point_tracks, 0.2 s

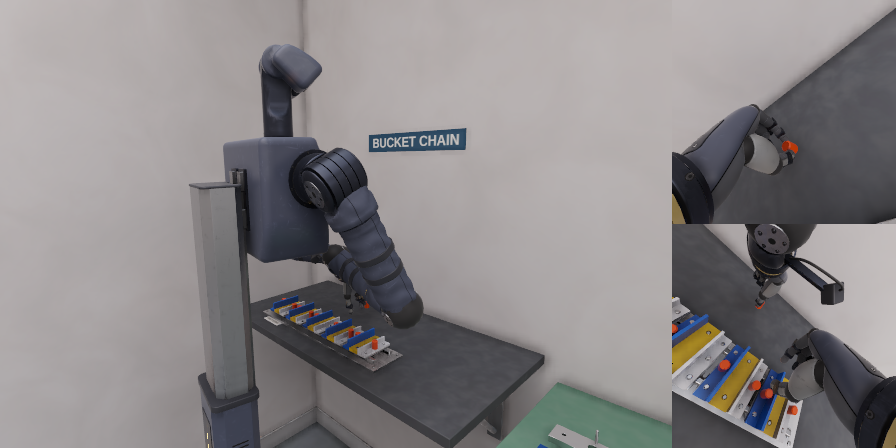R 65 268 1252, 4 98 19, 69 -16 70, 18, tips 15 24 125, 15 70 126, 6 43 74, -10 40 66, -22 39 59. L 114 287 1452, 5 98 20, -74 17 -65, 4, tips 15 -33 124, 16 -61 125, 7 -45 62, -10 -43 56, -22 -42 51. Base. Camera 617, -2 -98 -18
0: (354.1, 270.5, 1.229)
1: (351.2, 308.1, 1.239)
2: (358.9, 304.4, 1.265)
3: (0.015, 0.024, 0.125)
4: (0.015, 0.070, 0.126)
5: (0.006, 0.043, 0.074)
6: (-0.010, 0.040, 0.066)
7: (-0.022, 0.039, 0.059)
10: (364.6, 269.2, 1.428)
11: (363.4, 300.9, 1.444)
12: (367.9, 299.0, 1.460)
13: (0.015, -0.033, 0.124)
14: (0.016, -0.061, 0.125)
15: (0.007, -0.045, 0.062)
16: (-0.010, -0.043, 0.056)
17: (-0.022, -0.042, 0.051)
base: (0.000, 0.000, 0.000)

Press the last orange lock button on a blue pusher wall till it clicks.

0: (367.1, 273.6, 1.179)
1: (364.2, 312.9, 1.187)
2: (371.1, 308.9, 1.215)
4: (0.015, 0.069, 0.125)
5: (0.006, 0.044, 0.074)
7: (-0.021, 0.039, 0.059)
10: (353.0, 268.6, 1.385)
11: (352.3, 301.1, 1.402)
12: (356.2, 299.5, 1.415)
13: (0.016, -0.047, 0.119)
14: (0.017, -0.048, 0.120)
16: (-0.010, -0.044, 0.055)
